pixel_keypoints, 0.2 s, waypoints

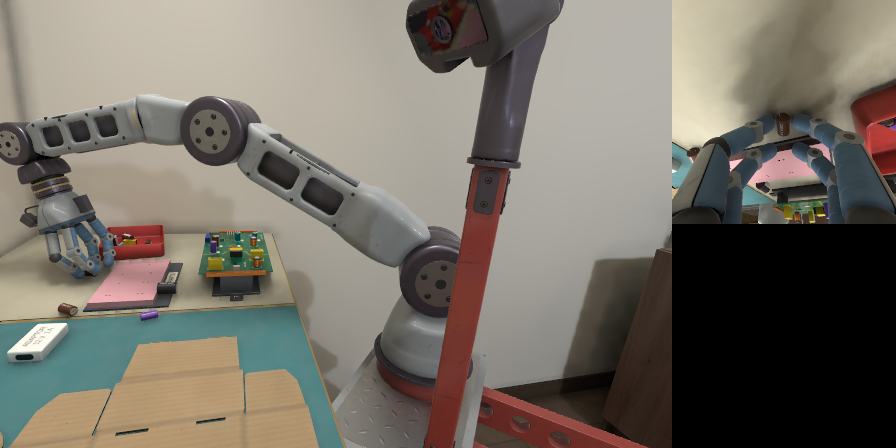R -484 84 715, 31 92 23, 5 -26 97, 19, tips 18 -17 146, 18 18 146, -18 17 147, -18 -17 147. Base. Camera 1129, 8 -96 -26

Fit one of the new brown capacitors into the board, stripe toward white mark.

R229477500252565505263557495t500504500i500495500m500495500r500506500 B500500500
